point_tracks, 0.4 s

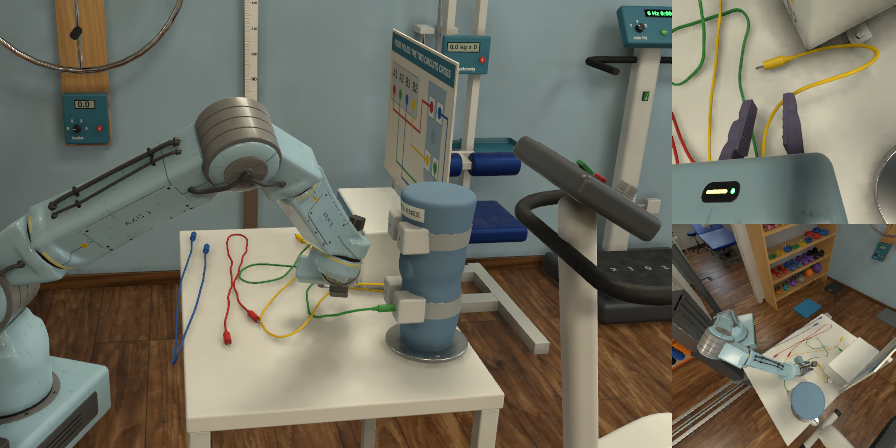R 11 108 1504, 3 35 94, 100 8 -6, 32. Base. Camera 673, 4 -94 -35
0: (339.3, 262.5, 1.391)
1: (326.6, 281.2, 1.505)
2: (354.9, 283.6, 1.502)
base: (0.000, 0.000, 0.000)

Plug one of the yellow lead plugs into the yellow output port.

0: (328.3, 260.6, 1.393)
1: (326.5, 280.5, 1.508)
2: (353.9, 285.1, 1.495)
